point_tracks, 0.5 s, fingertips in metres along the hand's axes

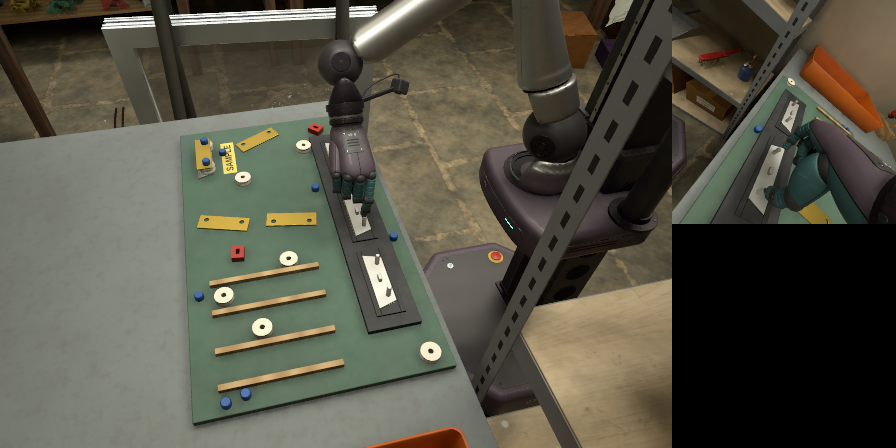R 43 -51 933, -1 66 75, 21 73 -65, 39, tips 15 10 124, 15 84 125, 6 43 74, -10 40 66, -22 39 60. Base. Camera 737, 1 -66 -75
0: (361.5, 144.7, 0.843)
1: (354.5, 184.5, 0.952)
2: (362.0, 206.7, 0.914)
3 thumb: (0.015, 0.010, 0.124)
4 index: (0.015, 0.084, 0.125)
5 middle: (0.006, 0.043, 0.074)
6 ring: (-0.010, 0.040, 0.066)
7 little: (-0.022, 0.039, 0.060)
base: (0.000, 0.000, 0.000)

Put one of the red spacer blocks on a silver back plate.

0: (335.7, 149.9, 0.829)
1: (336.3, 193.1, 0.932)
2: (333.4, 208.6, 0.906)
3 thumb: (0.015, 0.022, 0.124)
4 index: (0.015, 0.070, 0.125)
6 ring: (-0.010, 0.040, 0.065)
7 little: (-0.021, 0.039, 0.059)
